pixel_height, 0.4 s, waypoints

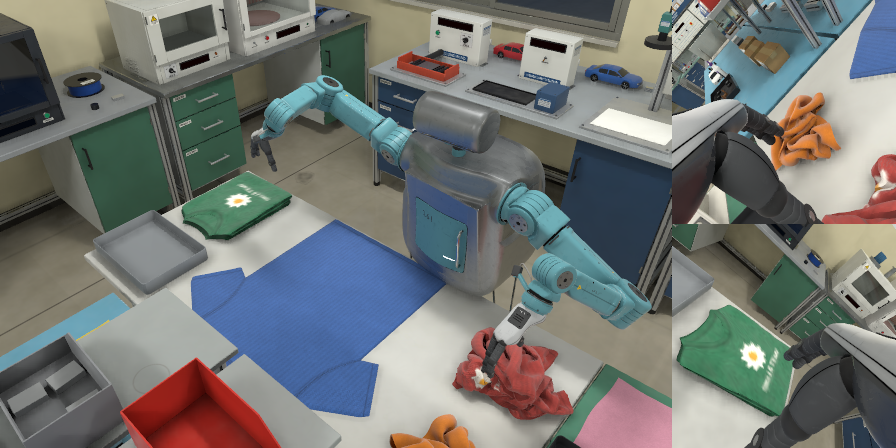R -266 891 1531, 0 100 0, -61 0 80, 96, tips 15 -12 123, 21 106 124, 4 106 125. L 333 998 815, 0 100 0, 77 0 63, 96, tips 15 12 123, 21 -106 124, 4 -106 125. Base. Camera 1204, -3 60 80, 100 4 0

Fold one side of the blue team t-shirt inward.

R263160313 L503355206 B478452516
